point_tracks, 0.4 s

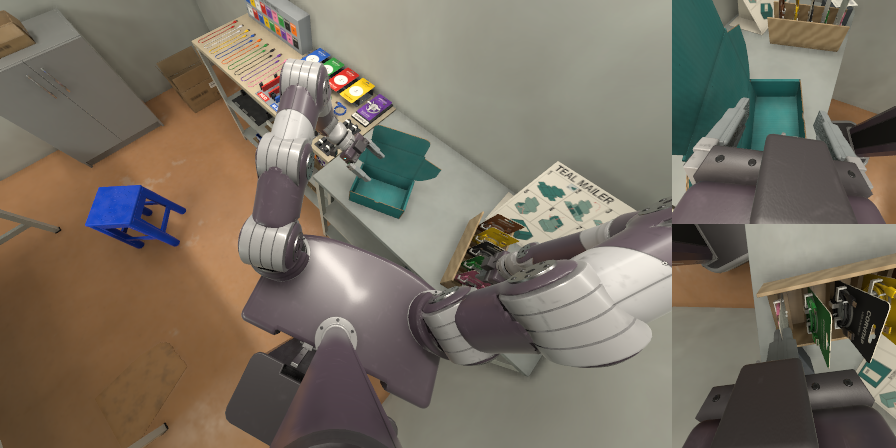R 458 164 702, 4 38 93, 56 -78 29, 0. L 135 -206 809, 75 53 38, -50 84 -19, 94. Base. Camera 892, 0 -36 -93
0: (506.9, 268.0, 0.591)
1: (480.0, 278.0, 0.699)
2: (482.4, 272.5, 0.705)
10: (348.1, 143.8, 0.764)
11: (364.8, 178.7, 0.799)
12: (379.7, 153.6, 0.820)
base: (0.000, 0.000, 0.000)

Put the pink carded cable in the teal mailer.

0: (519.6, 264.9, 0.550)
1: (488.9, 276.2, 0.658)
2: (491.3, 270.6, 0.664)
10: (348.0, 143.8, 0.763)
11: (364.8, 178.7, 0.799)
12: (379.7, 153.6, 0.820)
